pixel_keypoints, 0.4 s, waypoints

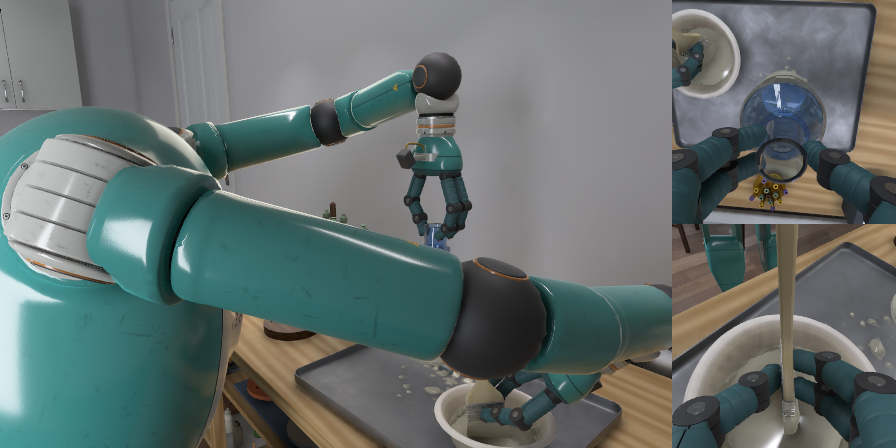R 206 246 627, -70 60 39, 15 -41 90, 1, tips 0 -8 145, 12 11 146, -12 11 146. L 159 7 759, 3 98 21, -62 -15 77, 26, tips 0 22 146, 12 -20 146, -12 -22 146. Base. Camera 447, -3 -98 -21

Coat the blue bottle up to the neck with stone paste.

R733692495653766499652752492t500528483i500474486m500477488 L598392500589502492604505507t500468484i500522491m500524491 B500500500
